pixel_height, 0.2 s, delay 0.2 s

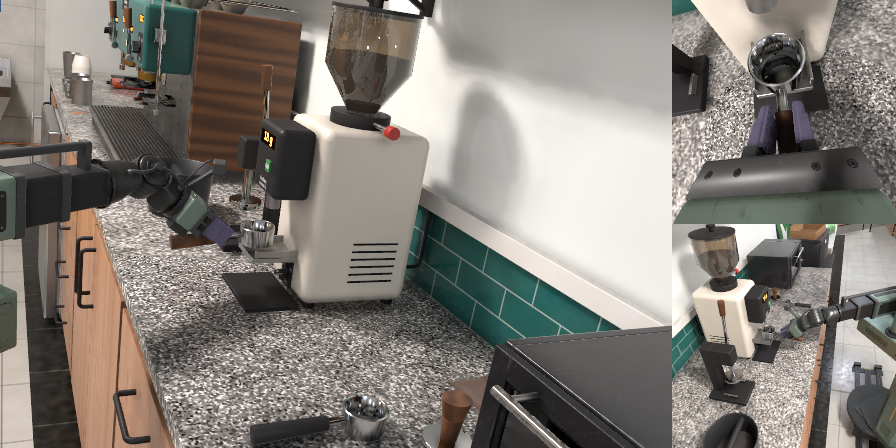R -156 450 1258, 74 58 34, 41 0 -91, 23. Base. Camera 583, 5 30 95, 99 -15 0

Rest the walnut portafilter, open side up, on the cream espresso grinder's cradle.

R231234127498501505477
